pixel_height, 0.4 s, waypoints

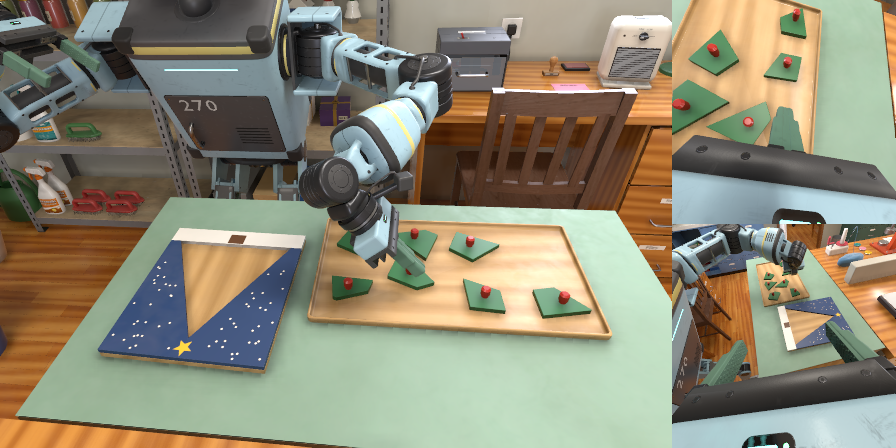R -476 250 788, 82 51 -26, -22 -13 -97, 110. L 110 519 550, 66 74 -12, -15 -2 -99, 0. Base. Camera 593, -3 61 79, 100 4 0

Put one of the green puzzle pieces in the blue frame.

R068070343 L404244075500500501532 B500500500
